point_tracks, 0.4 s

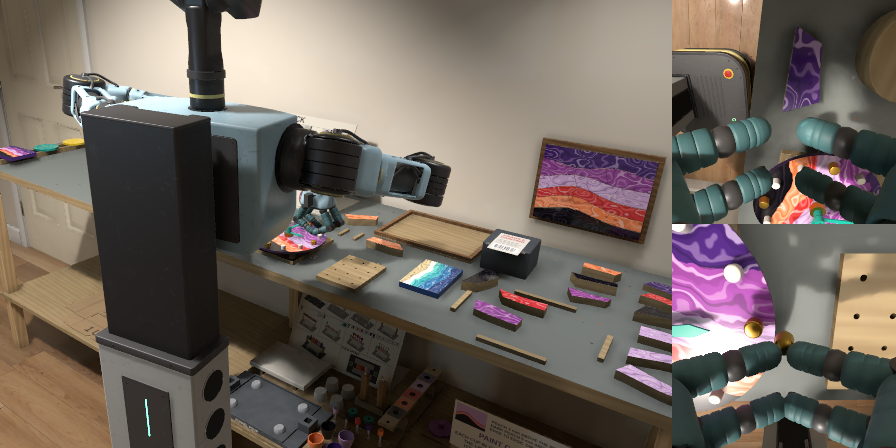R -46 30 1448, -3 93 37, 83 23 -51, 2, tips 19 -9 109, 19 9 109, -19 6 108, -19 -6 107. L -308 -64 1518, -4 93 38, 41 -33 85, 14, tips 19 15 109, 19 -15 109, -19 -15 109, -19 15 109. Base. Camera 649, 4 -93 -38
0: (317.8, 189.4, 1.404)
1: (313.3, 233.7, 1.454)
2: (320.5, 235.8, 1.442)
3: (0.019, -0.009, 0.109)
4: (0.019, 0.009, 0.109)
5: (-0.019, 0.006, 0.108)
6: (-0.019, -0.006, 0.107)
10: (216.4, 154.5, 1.472)
11: (222.0, 196.8, 1.532)
12: (214.5, 200.5, 1.503)
13: (0.019, 0.015, 0.109)
14: (0.019, -0.015, 0.109)
15: (-0.019, -0.015, 0.109)
16: (-0.019, 0.015, 0.109)
base: (0.000, 0.000, 0.000)

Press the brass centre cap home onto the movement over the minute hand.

0: (286.8, 179.0, 1.448)
1: (283.1, 222.6, 1.496)
2: (290.1, 223.8, 1.490)
3: (0.019, -0.005, 0.107)
4: (0.019, 0.004, 0.105)
5: (-0.019, 0.002, 0.105)
6: (-0.019, -0.002, 0.104)
10: (216.2, 154.6, 1.473)
11: (221.8, 196.8, 1.532)
12: (214.2, 200.6, 1.504)
15: (-0.019, -0.014, 0.109)
